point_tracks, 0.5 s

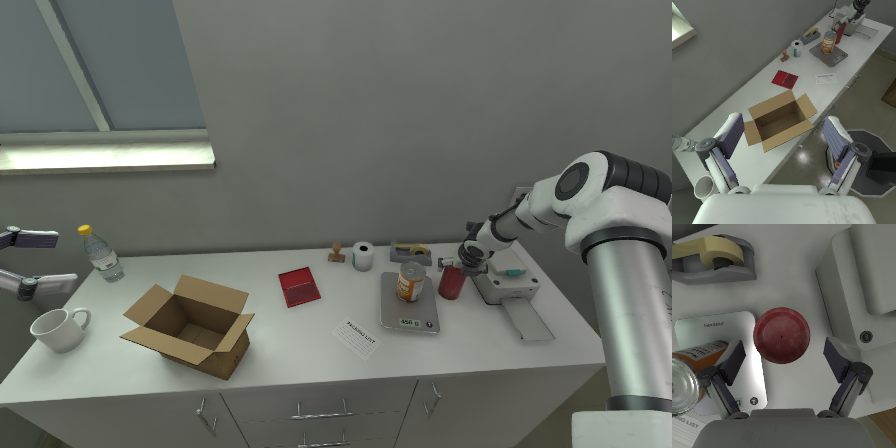R 369 143 886, 9 47 88, 98 12 -17, 96. L -401 54 435, 53 8 85, 70 52 -48, 96. Camera 764, 0 -79 -61
0: (469.3, 255.2, 0.781)
1: (437.2, 267.3, 0.896)
2: (477.5, 273.1, 0.876)
10: (-73.5, 261.8, 0.333)
11: (75.1, 283.5, 0.407)
12: (55.3, 237.7, 0.463)

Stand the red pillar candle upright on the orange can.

0: (464.0, 260.6, 0.819)
1: (433.9, 271.4, 0.934)
2: (472.4, 277.1, 0.914)
10: (-72.7, 261.6, 0.334)
11: (75.5, 283.2, 0.407)
12: (55.7, 237.5, 0.463)
